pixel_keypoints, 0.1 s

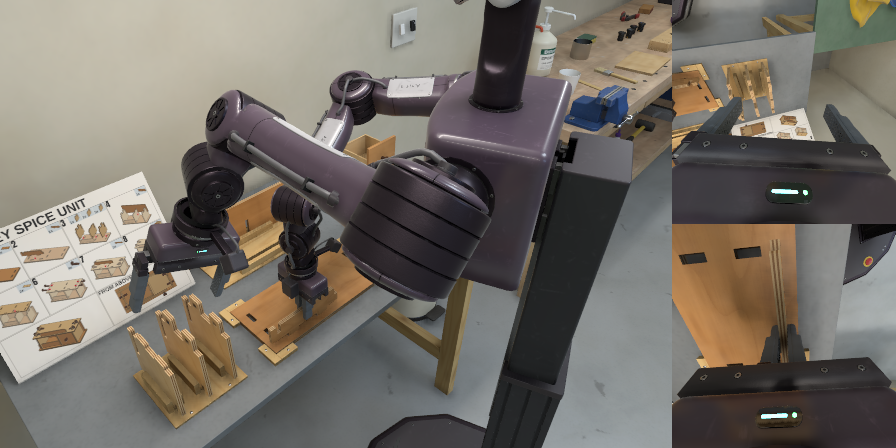R -70 194 1169, 1 80 60, 70 42 -58, 8. L -225 100 751, -36 76 55, -77 9 -64, 110. Base. Camera 901, -1 -80 -60

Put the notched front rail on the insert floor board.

R464568501464624499470631503 L361509500297615500384591500 B500500500
